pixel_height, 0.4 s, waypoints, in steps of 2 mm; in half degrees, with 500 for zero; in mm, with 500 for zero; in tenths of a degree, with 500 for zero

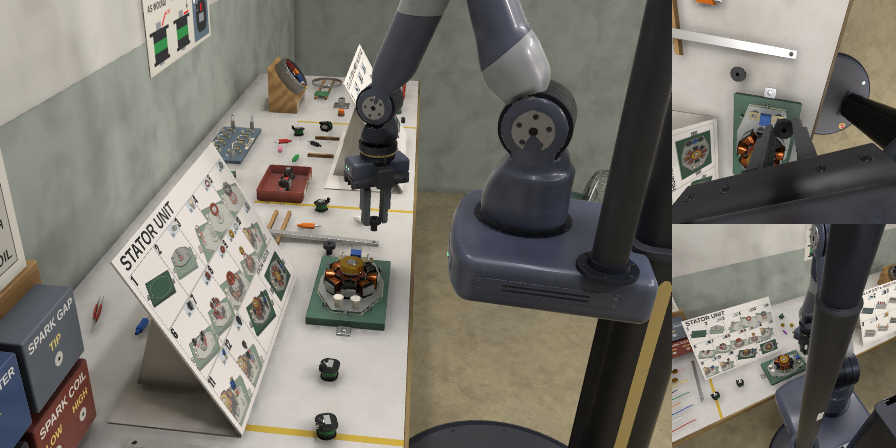R 82 567 1137, 0 100 1, 94 0 33, 25. Base. Camera 1483, 1 46 89, 100 -2 0

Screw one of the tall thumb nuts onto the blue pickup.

R368235443499425500494 B500500500
